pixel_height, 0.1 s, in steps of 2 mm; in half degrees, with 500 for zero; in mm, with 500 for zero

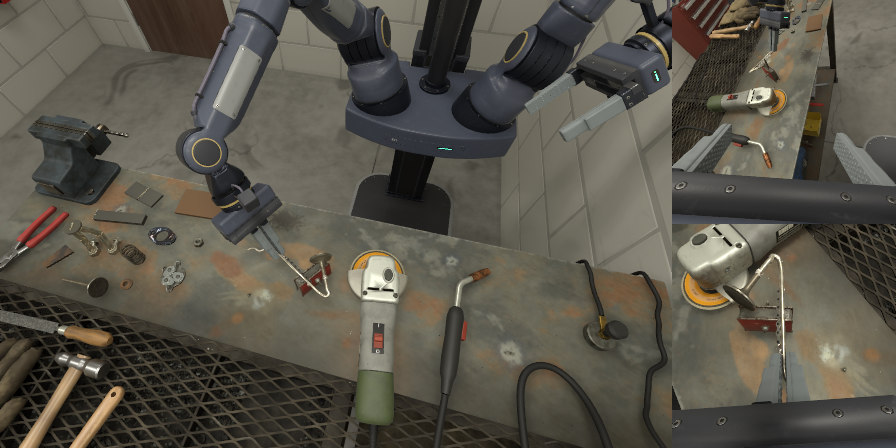R -128 568 285, 41 83 -37, -67 0 -74, 4. L 326 361 407, -75 63 -23, 4 38 92, 110. Camera 1549, -2 86 52, 100 2 0

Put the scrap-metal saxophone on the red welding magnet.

R275251487500500500496 L550116594500500500500
